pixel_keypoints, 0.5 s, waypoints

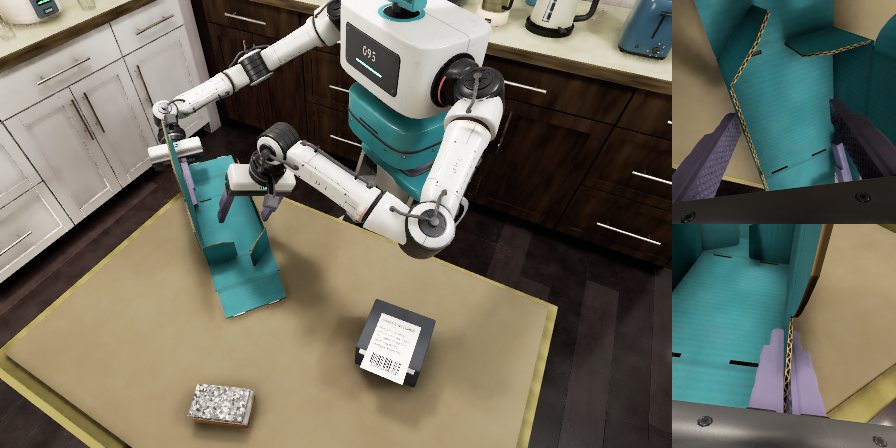R -365 -54 1049, 34 91 -21, -92 29 -25, 2. L -209 -20 940, -41 48 77, -87 4 -49, 90. Base. Camera 1632, 0 -67 -75

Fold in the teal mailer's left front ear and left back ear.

R345407498360468503355471505 L402456537378519538433496529 B500500500
